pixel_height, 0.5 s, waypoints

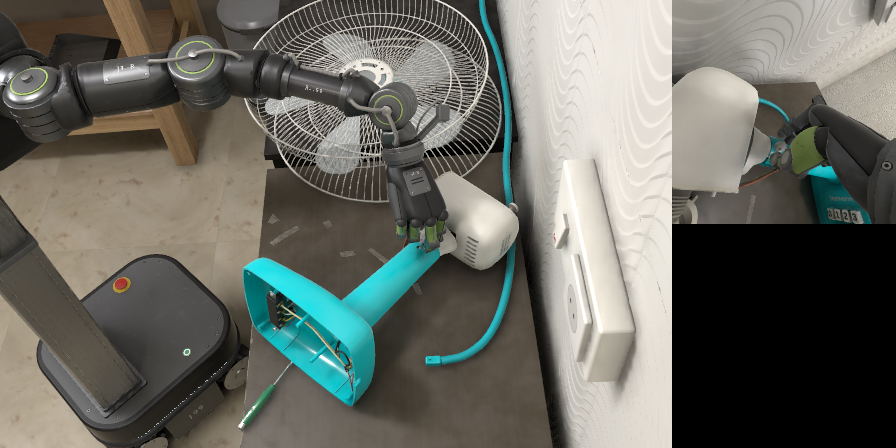R 14 995 729, -12 99 -5, 37 0 -93, 26, tips 17 30 113, 25 71 114, 7 71 114, -12 47 63, -26 44 58. Camera 1102, -10 79 60, 99 13 0

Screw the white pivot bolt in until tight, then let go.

R419212155499500497512t500493500i500506500m500507500r500500499l500500499
